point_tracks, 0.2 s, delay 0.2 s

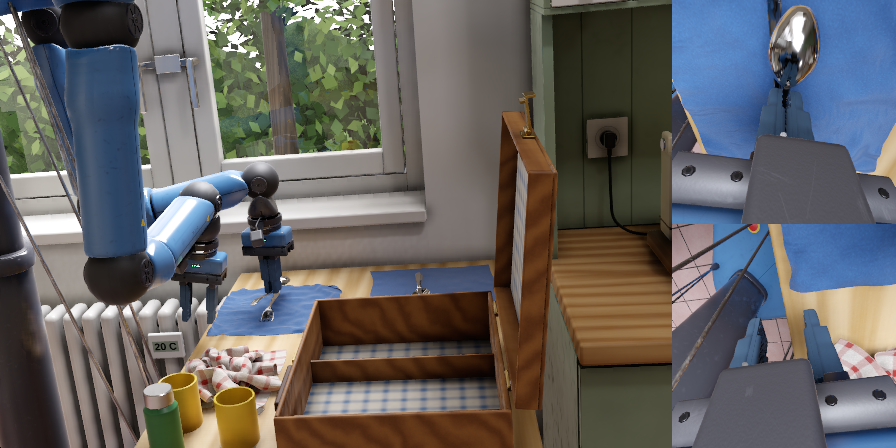R -260 172 1639, -6 95 30, 99 8 -8, 37. L -130 127 1779, 9 95 29, 95 0 -30, 6. Base. Camera 659, -10 -95 -28
0: (198.5, 253.9, 1.603)
1: (183.4, 312.1, 1.642)
2: (212.7, 314.9, 1.637)
10: (265.1, 229.3, 1.745)
11: (277.6, 284.9, 1.775)
12: (266.0, 284.7, 1.783)
base: (0.000, 0.000, 0.000)

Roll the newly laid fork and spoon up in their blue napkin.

0: (197.4, 254.1, 1.602)
1: (183.0, 312.5, 1.640)
2: (212.3, 315.0, 1.636)
10: (262.7, 236.5, 1.750)
11: (275.5, 291.4, 1.782)
12: (263.7, 292.0, 1.786)
